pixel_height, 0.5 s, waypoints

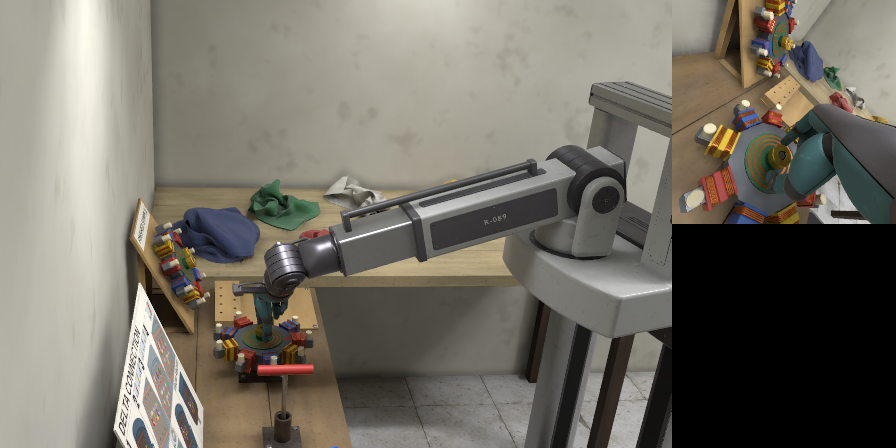R -92 892 1484, 0 100 0, -26 0 97, 21, tips 15 20 122, 15 75 123, 6 36 87, -8 32 79, -18 32 70. Base. Camera 986, 3 40 92, 100 -7 0

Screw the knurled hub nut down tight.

R262327095500500500479t503527493i503469493m500499497r500499497l500500498 B500500500
